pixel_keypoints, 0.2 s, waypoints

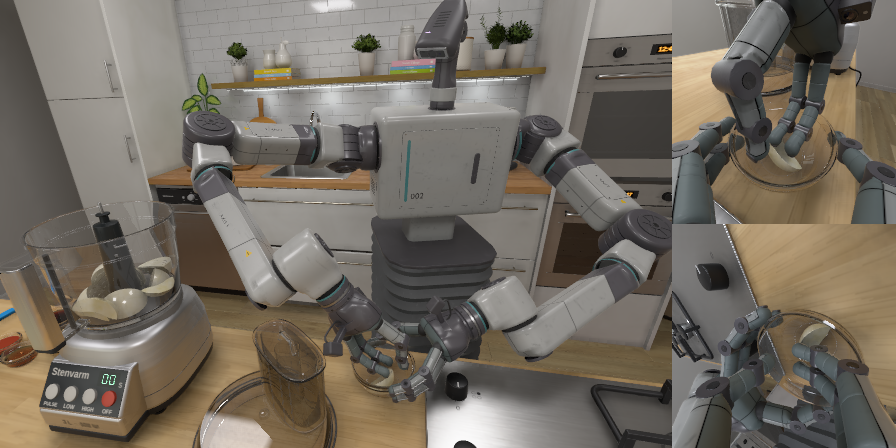R 95 234 564, 60 77 22, -70 37 61, 18, tips 0 -18 145, 12 17 146, -12 17 147. L 87 242 575, -89 46 -4, -23 -35 91, 97, tips 0 58 146, 12 -59 147, -12 -53 147. Camera 1391, -4 -93 -37

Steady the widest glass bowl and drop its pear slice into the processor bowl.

R514628500565703498544706504t500500500i500501501m500500500 L610659500539678489561743513t500493501i500510501m500501500
